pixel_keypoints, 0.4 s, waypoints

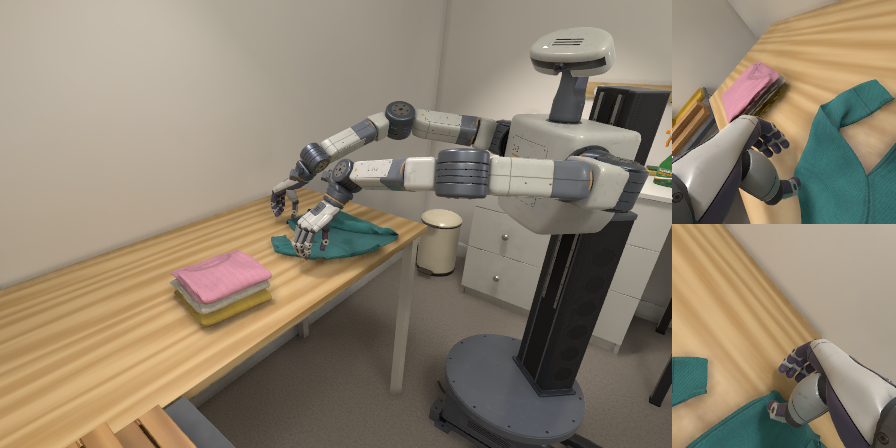R -167 -34 1242, -1 91 42, -92 -17 35, 42, tips 15 18 124, 21 76 126, 4 76 125, -13 76 122, -28 78 109. L -64 68 1021, 0 91 42, 88 -20 43, 44, tips 15 -17 124, 21 -76 125, 4 -76 125, -12 -77 122, -28 -79 109. Base. Camera 1315, 1 -91 -42

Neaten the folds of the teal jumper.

R446435500455489498441484503t500500500i500500500m500500500r500500500l500500500 L473480503485536505462545501t500500500i500500500r500500500l500500500 B500500500
